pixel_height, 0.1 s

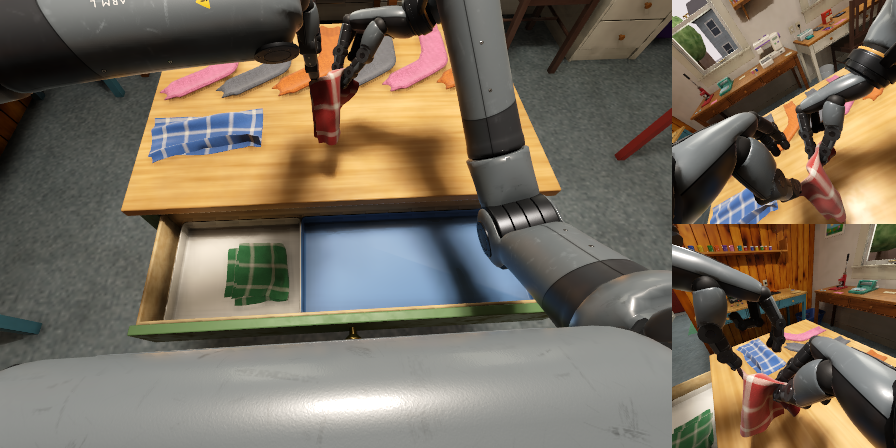R 10 368 478, -48 76 -44, -68 -1 73, 0, tips 17 38 125, 24 52 126, 6 52 125, -14 43 56. L -38 322 461, 14 99 1, 10 0 -100, 45, tips 17 -16 124, 26 -78 125, 6 -78 124, -13 -40 67. Base. Head -3 63. Camera 658, 0 89 45, 100 0 0

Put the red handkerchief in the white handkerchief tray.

R341074292500500499500t504530487i499483493m500486492r500500500 L308050348500500500499t500500500i500500500m500500500r500500500
